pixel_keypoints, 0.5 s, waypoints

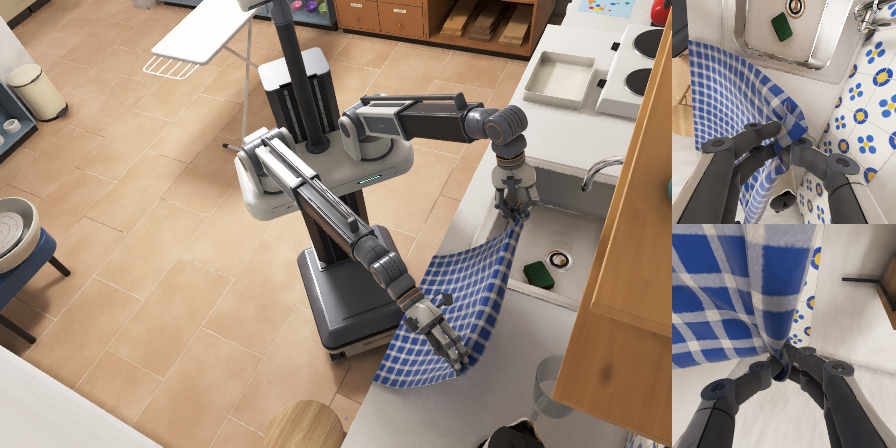R 259 292 1121, 57 77 -28, 17 -44 -88, 0, tips 0 -10 145, 12 5 148, -12 7 148. L 429 -25 1237, 31 74 60, 88 0 -47, 0, tips 0 3 144, 12 -10 145, -12 -8 146. Camera 2336, -17 -60 -78

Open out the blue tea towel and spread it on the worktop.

R587635500620705496623702496t500529482i500474485m500474485 L675421498687482497678482497t500474482i500520490m500523488
